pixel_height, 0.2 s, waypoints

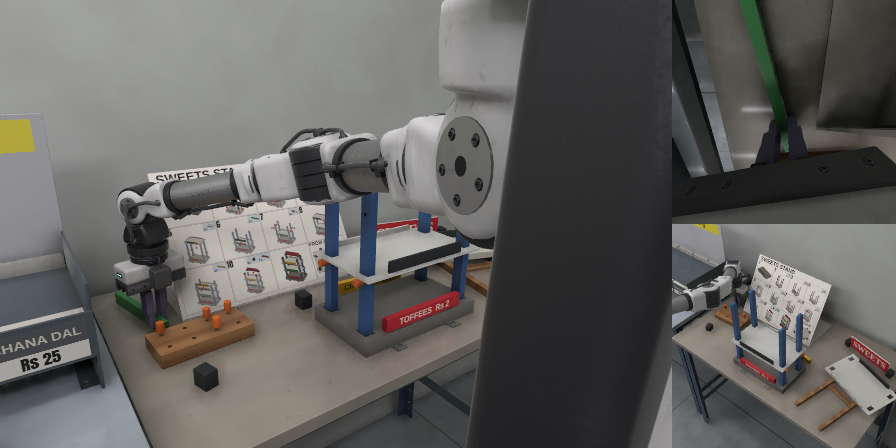R -332 437 773, -1 100 0, 66 0 75, 11. Base. Camera 457, 0 31 95, 100 -1 0

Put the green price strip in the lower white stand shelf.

R153298060500500499489 B500500500
